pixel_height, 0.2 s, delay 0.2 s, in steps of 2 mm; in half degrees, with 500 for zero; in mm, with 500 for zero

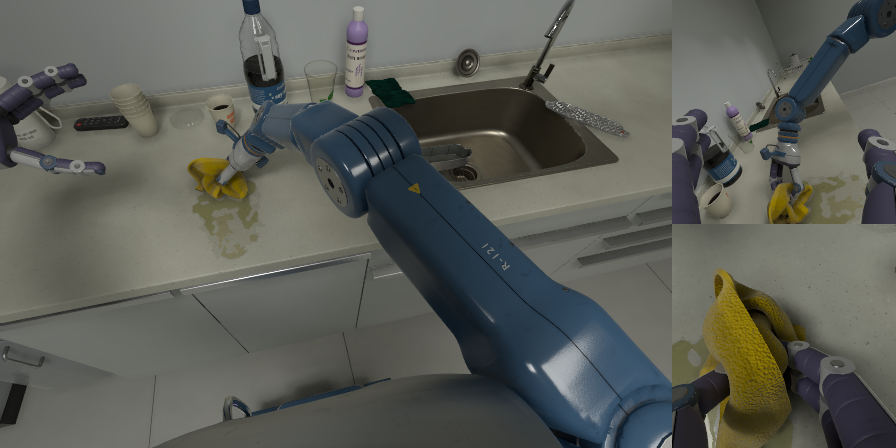R -265 560 552, -63 74 22, 33 0 94, 9, tips 0 -31 144, 12 -7 143, -12 -5 144. L -368 289 381, 92 7 38, 32 44 -84, 126, tips 0 75 145, 12 -74 147, -12 -74 147. Camera 1436, 0 82 57, 100 0 0

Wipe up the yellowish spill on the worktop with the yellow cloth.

R215173435505491516491t500524492i500484489m500482488 L080120573500500500500
